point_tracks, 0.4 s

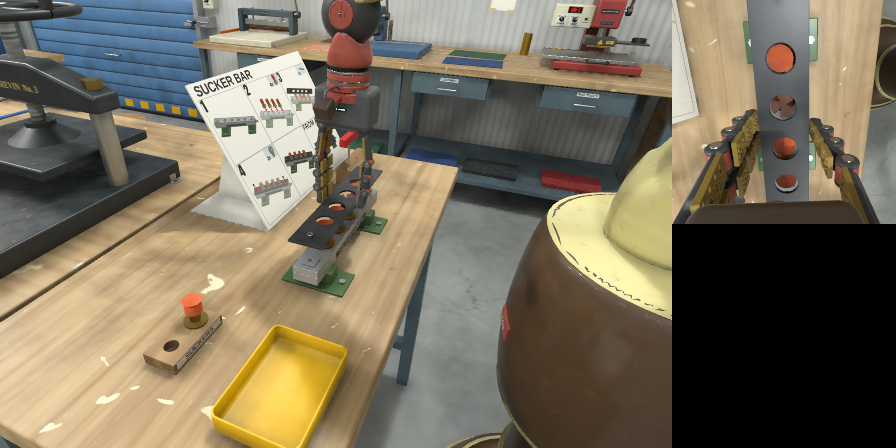R 12 -56 714, -3 85 53, 92 23 -31, 55. Camera 445, 2 -85 -53
0: (345.3, 123.1, 0.651)
1: (322.3, 186.5, 0.725)
2: (362.6, 195.3, 0.702)

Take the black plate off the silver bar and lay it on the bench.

0: (345.4, 119.4, 0.648)
1: (325.9, 184.2, 0.721)
2: (359.2, 191.4, 0.702)
